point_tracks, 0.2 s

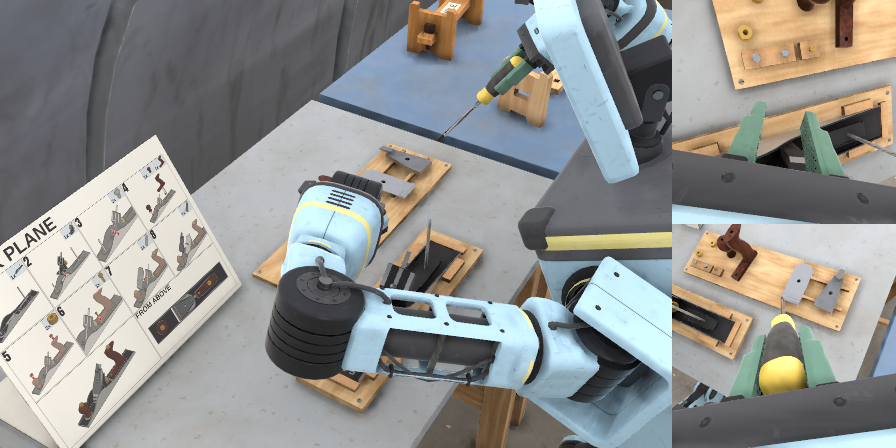R 295 -255 1519, -64 61 46, -4 -63 78, 29. L 21 55 1385, -1 43 90, 81 -52 26, 35. Base. Camera 1025, 0 -78 -63
0: (550.9, 32.5, 1.463)
1: (502.5, 87.5, 1.500)
2: (497.3, 73.8, 1.538)
10: (350.1, 225.5, 1.276)
11: (361.5, 248.1, 1.392)
12: (334.4, 266.1, 1.378)
base: (0.000, 0.000, 0.000)

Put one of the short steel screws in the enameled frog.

0: (550.9, 32.2, 1.463)
1: (500.9, 83.0, 1.511)
2: (498.8, 77.4, 1.526)
10: (343.3, 218.8, 1.299)
11: (346.8, 247.3, 1.412)
12: (329.0, 268.6, 1.388)
